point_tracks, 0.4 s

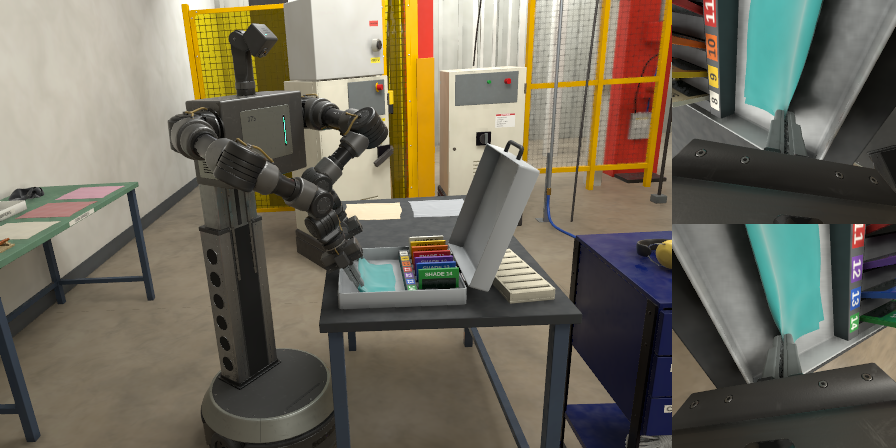R 65 167 1457, 50 83 25, 86 -46 -19, 2. L 75 102 1654, 50 83 25, -86 47 19, 3. Base. Camera 662, -6 -95 -31
0: (336.8, 247.2, 1.427)
1: (354.5, 283.4, 1.459)
2: (361.3, 280.0, 1.455)
10: (339.5, 223.9, 1.624)
11: (355.0, 256.3, 1.656)
12: (361.1, 253.1, 1.652)
base: (0.000, 0.000, 0.000)

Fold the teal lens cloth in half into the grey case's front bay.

0: (332.6, 253.9, 1.434)
1: (351.5, 289.3, 1.465)
2: (357.5, 286.1, 1.461)
10: (335.8, 229.9, 1.631)
11: (351.6, 261.9, 1.663)
12: (358.4, 258.2, 1.658)
base: (0.000, 0.000, -0.001)
